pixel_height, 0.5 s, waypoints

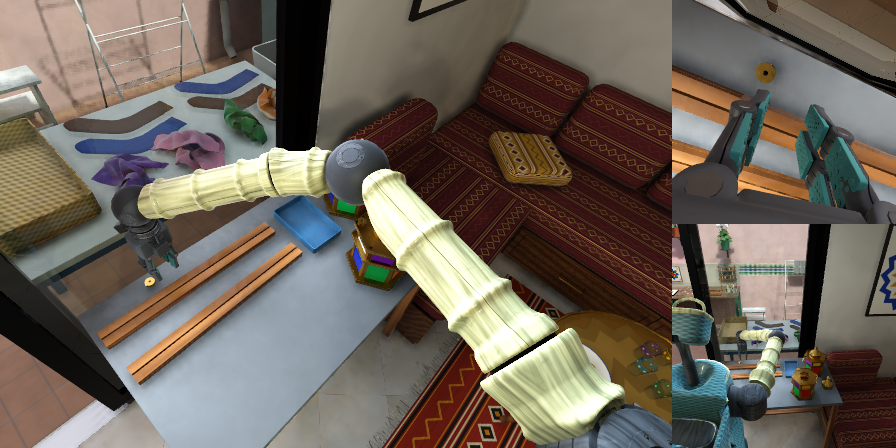R -343 857 515, 1 100 -1, 58 0 81, 39. Base. Camera 948, 10 77 63, 99 -13 0

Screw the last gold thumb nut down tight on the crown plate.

R145271069501493501500 B500500500
